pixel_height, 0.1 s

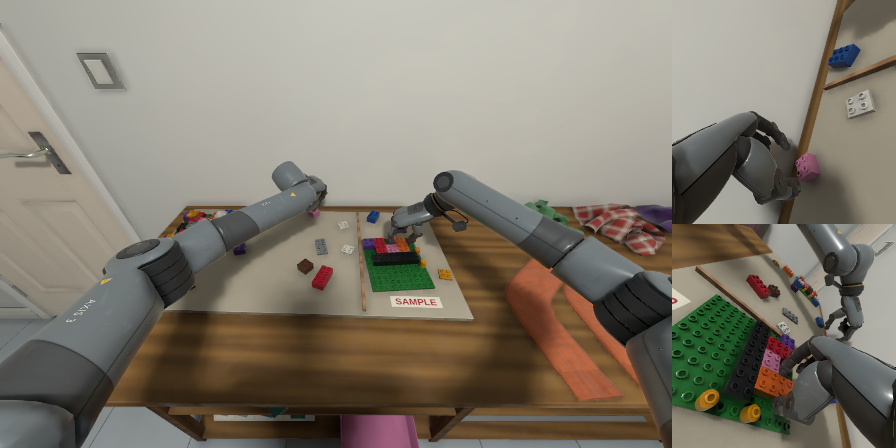R 193 466 526, 0 99 13, -98 -3 18, 13, tips 15 26 123, 25 66 124, 6 45 64, -14 43 57. L -80 439 697, -19 91 38, -62 18 -77, 26, tips 16 -17 124, 26 -76 124, 6 -44 75, -13 -40 66. Base. Head 3 38. Camera 506, 0 61 79, 100 0 0

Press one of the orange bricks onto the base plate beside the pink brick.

R400242033498499499487t501500500i500501500m500500500r500500500 L312202065500500500499t500500500i500500500m500500500r500500500 B500500500
